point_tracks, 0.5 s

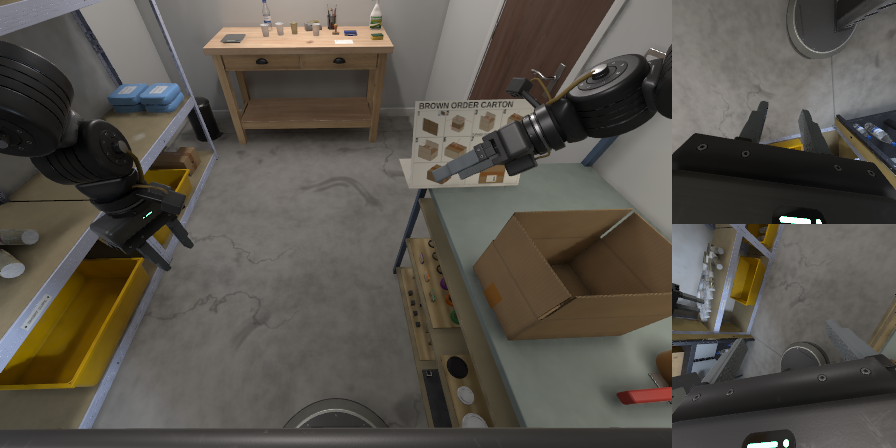R 218 -94 476, -64 32 70, 69 -16 70, 110. L -297 53 476, 9 69 72, -42 68 -60, 44. Base. Head 0 49. Camera 1509, 0 -65 -76
0: (529.2, 136.0, 0.392)
1: (439.0, 173.0, 0.430)
2: (465.2, 171.6, 0.522)
10: (130.6, 203.6, 0.389)
11: (159.5, 265.4, 0.457)
12: (186.9, 239.3, 0.495)
base: (0.000, 0.000, 0.000)
head: (-0.001, 0.861)

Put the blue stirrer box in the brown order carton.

0: (527.7, 135.7, 0.393)
1: (438.0, 172.6, 0.431)
2: (464.3, 171.4, 0.523)
10: (130.8, 203.3, 0.391)
11: (159.6, 264.9, 0.458)
12: (186.9, 239.0, 0.497)
base: (-0.108, 0.000, -0.001)
